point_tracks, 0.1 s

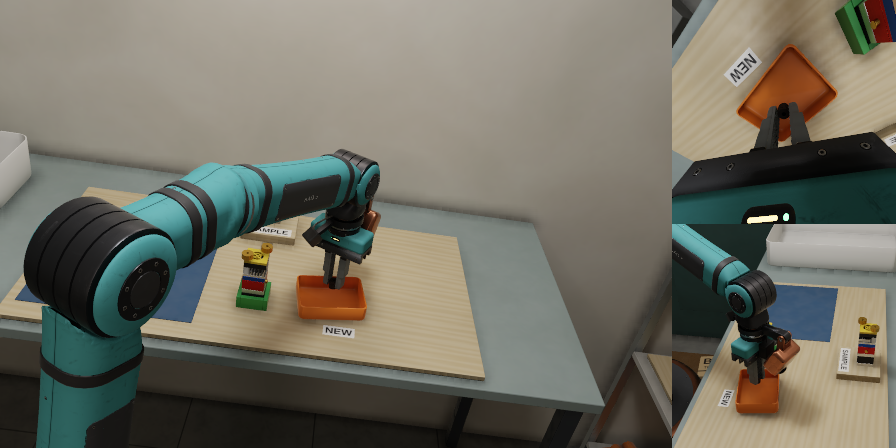R -4 106 1254, -13 84 53, -87 -36 35, 15. Camera 1652, 13 -84 -53
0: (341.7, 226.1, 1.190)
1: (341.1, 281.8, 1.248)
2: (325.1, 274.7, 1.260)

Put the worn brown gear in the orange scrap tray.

0: (341.3, 227.8, 1.192)
1: (337.2, 281.7, 1.252)
2: (328.2, 277.7, 1.259)
